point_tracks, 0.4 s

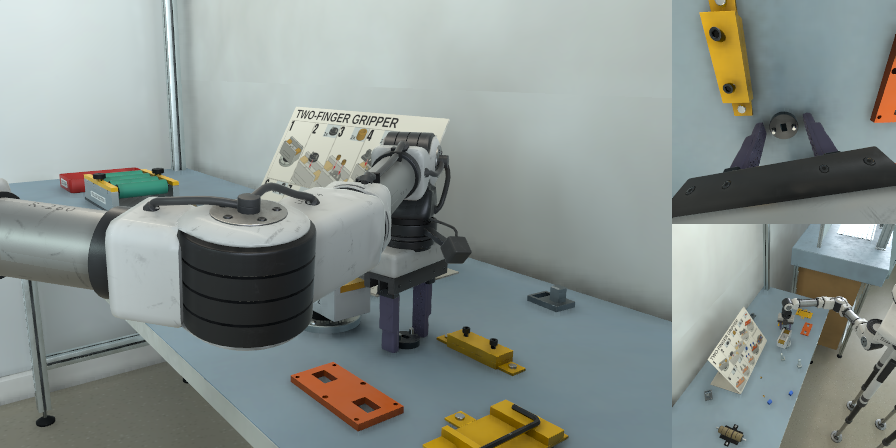R 89 140 809, 0 97 25, -68 18 -71, 53. Base. Camera 1141, 0 -97 -24
0: (406.9, 242.4, 0.779)
1: (421.3, 324.4, 0.834)
2: (386.8, 341.7, 0.783)
base: (0.000, 0.000, 0.000)

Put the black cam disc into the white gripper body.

0: (406.9, 242.4, 0.779)
1: (415.5, 327.4, 0.825)
2: (393.3, 338.4, 0.792)
